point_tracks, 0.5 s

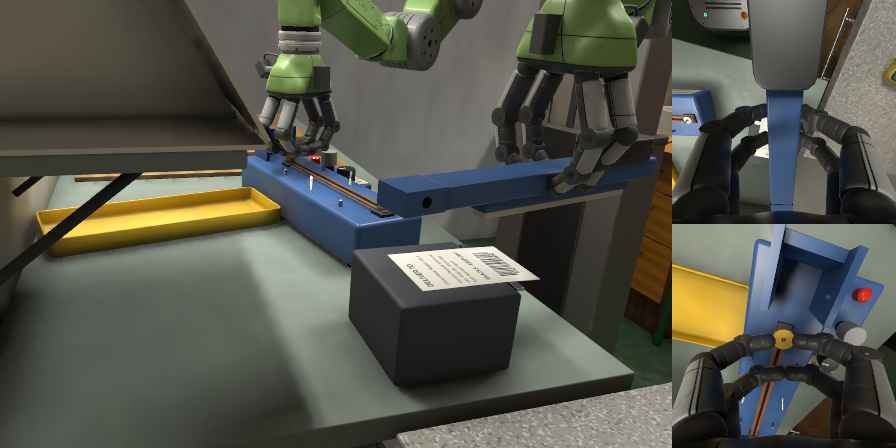R -54 -99 873, -3 94 33, 67 -23 71, 16, tips 18 -16 131, 18 16 130, -18 7 126, -18 -7 126. L 196 -47 535, -5 94 35, 52 32 -79, 29, tips 19 22 146, 18 -23 146, -18 -23 146, -18 22 146. Base. Camera 292, 5 -94 -35
0: (298.9, 73.2, 0.834)
1: (289.5, 158.1, 0.861)
2: (306.7, 154.6, 0.886)
3: (0.018, -0.016, 0.131)
4: (0.018, 0.016, 0.130)
5: (-0.018, 0.007, 0.126)
6: (-0.018, -0.007, 0.126)
10: (576.8, 32.5, 0.493)
11: (573.7, 178.2, 0.515)
12: (530.2, 164.5, 0.554)
13: (0.019, 0.022, 0.146)
14: (0.018, -0.023, 0.146)
15: (-0.018, -0.023, 0.146)
16: (-0.018, 0.022, 0.146)
base: (0.000, 0.000, 0.000)

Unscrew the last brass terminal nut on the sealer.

0: (295.0, 74.2, 0.831)
1: (281.0, 158.4, 0.862)
2: (306.9, 157.1, 0.877)
3: (0.018, -0.017, 0.131)
5: (-0.018, 0.013, 0.128)
6: (-0.018, -0.013, 0.129)
10: (576.8, 30.8, 0.493)
11: (566.9, 174.5, 0.521)
12: (536.4, 165.0, 0.548)
13: (0.019, -0.011, 0.129)
14: (0.017, 0.022, 0.119)
15: (-0.019, 0.023, 0.118)
16: (-0.019, -0.024, 0.117)
